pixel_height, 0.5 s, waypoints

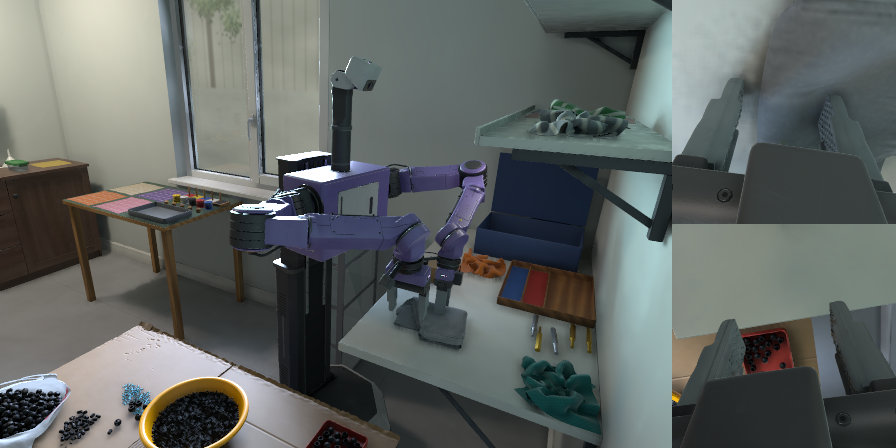R 184 518 869, 9 98 15, 87 0 -50, 66. L 328 628 1069, -7 98 -16, -43 -17 -89, 59. Base. Camera 651, 1 33 94, 100 -2 0

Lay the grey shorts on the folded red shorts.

R406308133499500500500 L440309016495500502477 B500500500
